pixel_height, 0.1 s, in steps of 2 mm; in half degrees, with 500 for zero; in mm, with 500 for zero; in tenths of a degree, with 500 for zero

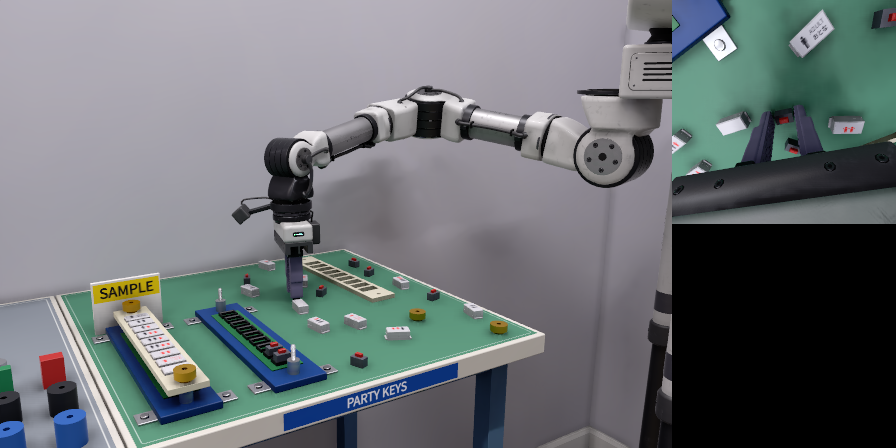R -73 347 1034, 2 100 -2, -25 2 97, 25. Base. Camera 1186, 0 22 98, 100 1 0

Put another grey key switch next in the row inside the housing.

R294286420500500500492 B500500500
